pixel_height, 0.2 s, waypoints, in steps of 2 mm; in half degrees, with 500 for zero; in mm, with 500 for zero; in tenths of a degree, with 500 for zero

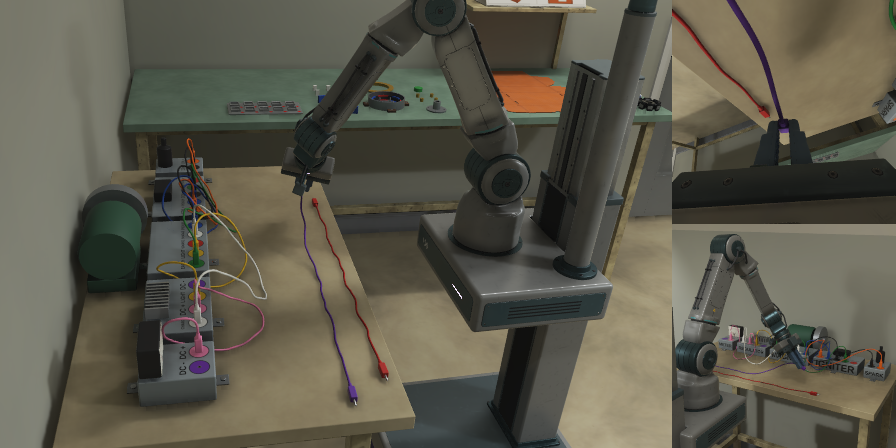R -42 685 1453, -12 78 61, -98 -18 4, 11. Base. Camera 1580, 2 48 88, 100 -5 0

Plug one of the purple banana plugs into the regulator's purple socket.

R303169471486512509489 B500500500
